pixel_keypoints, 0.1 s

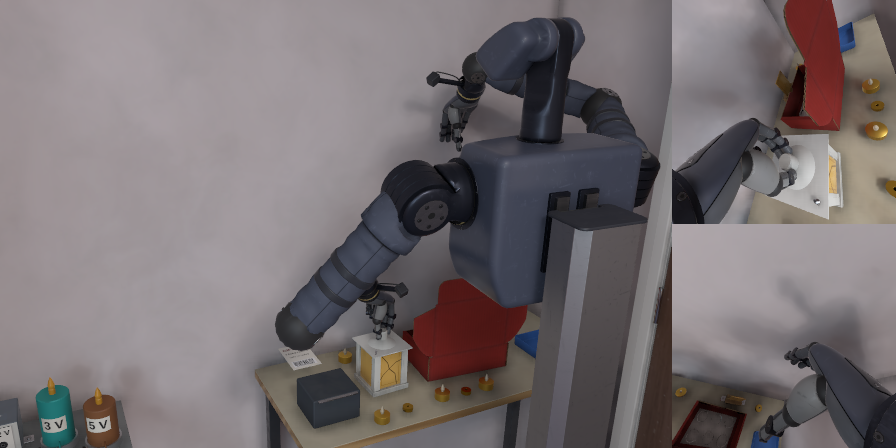R 296 -210 1665, -1 95 32, -16 -32 93, 96, tips 15 -12 123, 21 106 124, 4 106 125, -13 107 122, -28 104 102. L 116 271 1643, 0 94 33, -49 28 -82, 20, tips 15 -29 124, 24 -64 125, 6 -64 125, -10 -40 66, -21 -39 59. Camera 1721, 0 -95 -33

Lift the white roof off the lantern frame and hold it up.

L546593500542660504547654496t501489496i499506499m500505498r500500497l501500497
